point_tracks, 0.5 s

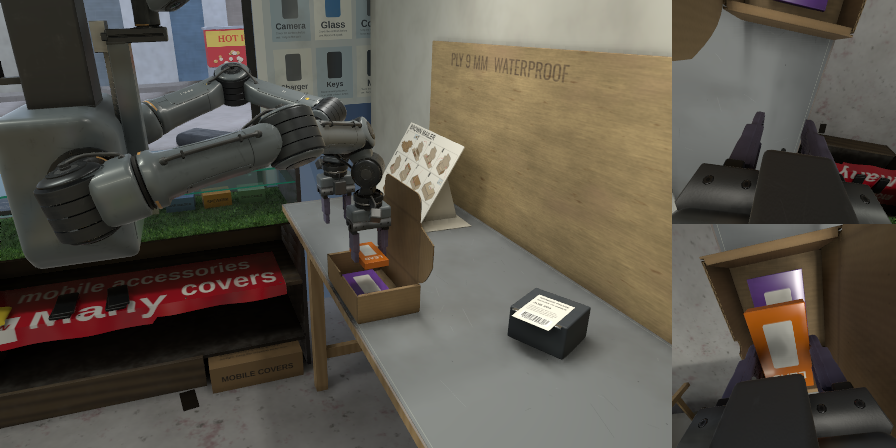R 78 71 1225, 3 93 38, 95 -14 27, 59. L 2 -20 1417, 3 93 37, -96 14 -26, 48. Base. Camera 637, -3 -93 -37
0: (367.4, 205.6, 1.179)
1: (352.3, 255.2, 1.214)
2: (383.0, 250.1, 1.235)
10: (334.5, 174.0, 1.372)
11: (324.1, 217.4, 1.408)
12: (347.4, 214.1, 1.425)
base: (0.000, 0.000, 0.000)

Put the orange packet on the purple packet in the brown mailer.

0: (368.4, 228.4, 1.199)
1: (354.4, 276.5, 1.235)
2: (382.9, 271.4, 1.254)
10: (334.5, 174.0, 1.372)
11: (324.1, 217.3, 1.408)
12: (347.5, 214.1, 1.425)
